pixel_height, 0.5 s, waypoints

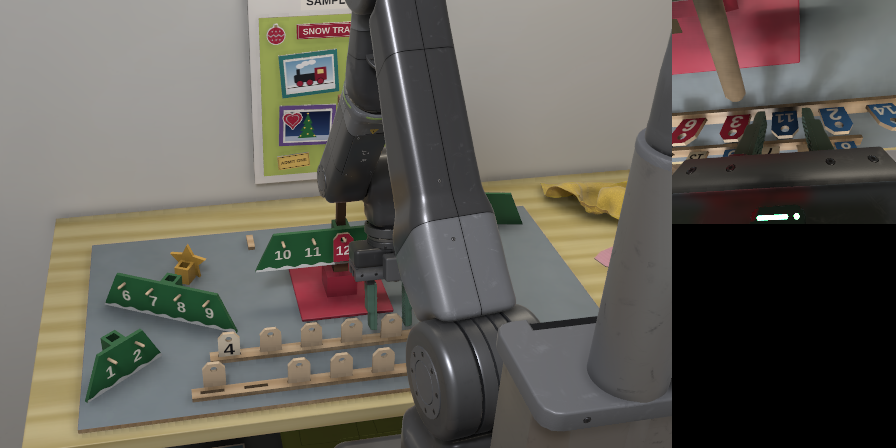R 92 797 1014, 4 97 -23, 98 0 19, 42. Base. Camera 838, 1 53 85, 100 -1 0

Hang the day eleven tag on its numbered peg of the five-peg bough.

R389318040500500500478
